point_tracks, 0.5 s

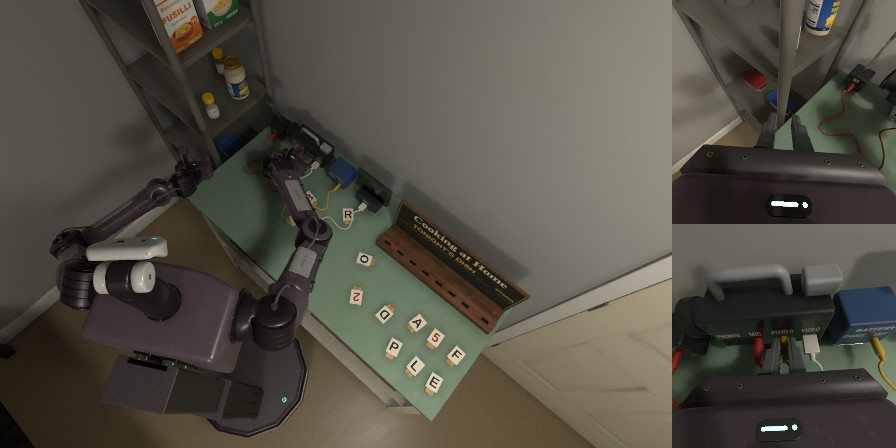R -110 -246 1546, 50 -27 82, 75 61 -26, 10. L -470 -226 1441, 1 -50 87, 100 3 1, 21. Base. Camera 1389, 2 -41 -91
0: (287.0, 162.6, 1.447)
1: (303.0, 155.7, 1.550)
2: (308.8, 160.3, 1.542)
10: (191.2, 172.1, 1.337)
11: (207.6, 159.1, 1.441)
12: (196.1, 158.7, 1.441)
base: (0.000, 0.000, 0.000)

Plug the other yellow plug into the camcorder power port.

0: (286.8, 162.5, 1.447)
1: (301.7, 154.8, 1.552)
2: (309.8, 160.9, 1.541)
10: (191.2, 172.0, 1.337)
11: (207.6, 159.1, 1.441)
12: (196.1, 158.7, 1.441)
base: (-0.001, 0.000, 0.000)
